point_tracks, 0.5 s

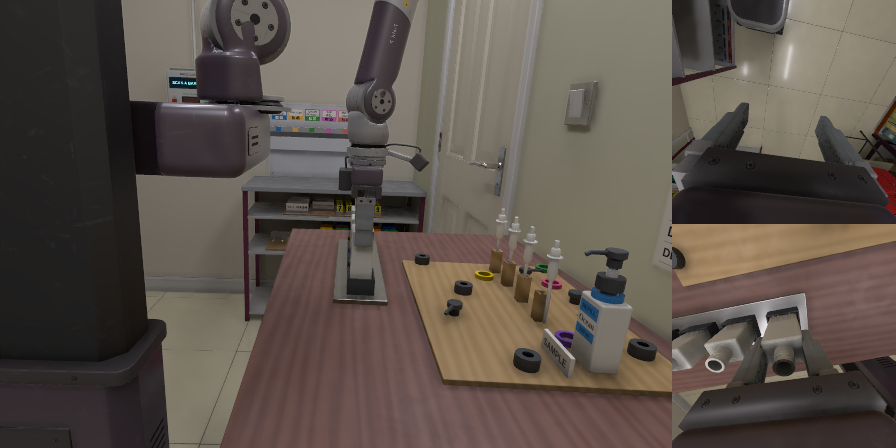R 47 18 729, -4 97 25, -3 25 -97, 48. L -568 -234 963, -4 97 25, -100 -3 -2, 94. Base. Camera 310, 4 -97 -25
0: (365.9, 164.7, 0.699)
1: (361.4, 228.2, 0.762)
2: (362.5, 238.8, 0.696)
10: (84.0, 67.3, 0.933)
11: (65.0, 121.3, 0.962)
12: (114.7, 123.2, 0.964)
base: (0.000, 0.000, 0.000)

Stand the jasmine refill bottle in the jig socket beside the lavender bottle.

0: (364.9, 177.5, 0.704)
1: (360.5, 239.8, 0.765)
2: (361.5, 250.5, 0.705)
10: (84.1, 67.3, 0.933)
11: (65.1, 121.3, 0.962)
12: (114.8, 123.2, 0.964)
